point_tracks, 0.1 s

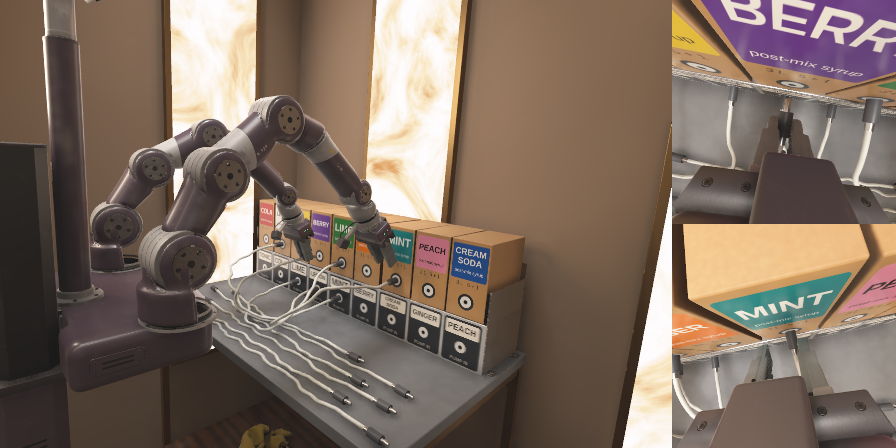R 133 95 1059, 39 76 52, 66 16 -73, 34. L -97 104 1275, 25 86 44, 69 15 -71, 16. Base. Camera 488, 5 -99 -16
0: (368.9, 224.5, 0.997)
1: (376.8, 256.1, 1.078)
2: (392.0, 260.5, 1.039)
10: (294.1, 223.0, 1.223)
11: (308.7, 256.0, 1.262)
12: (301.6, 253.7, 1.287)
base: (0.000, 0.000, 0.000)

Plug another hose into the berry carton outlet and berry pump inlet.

0: (359.8, 223.1, 0.996)
1: (370.4, 256.8, 1.070)
2: (382.7, 261.2, 1.029)
10: (294.0, 222.8, 1.222)
11: (306.9, 255.4, 1.267)
12: (303.0, 254.1, 1.281)
